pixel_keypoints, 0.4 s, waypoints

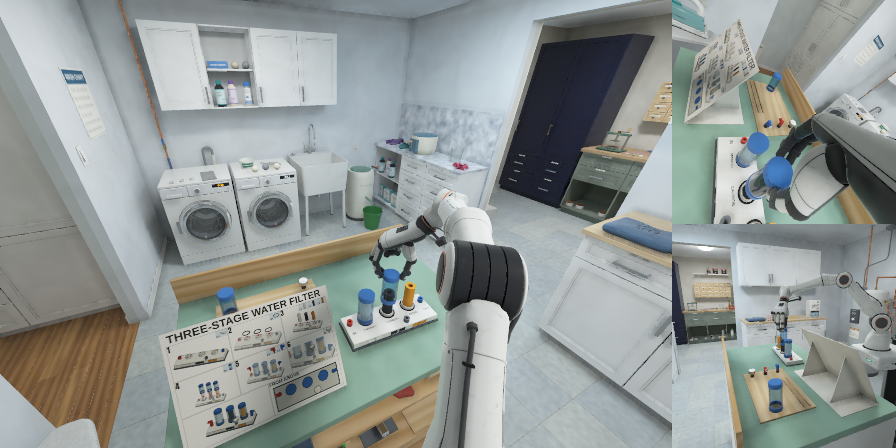R 187 166 879, -1 88 47, -95 -15 27, 49, tips 21 30 176, 34 100 178, 9 99 178, -14 61 80, -31 59 73. Base. Camera 1644, 0 -88 -48

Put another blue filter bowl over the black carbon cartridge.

R557543523560588525545583521t501519497i499489497m500493498r500500500l501500501 B500500500
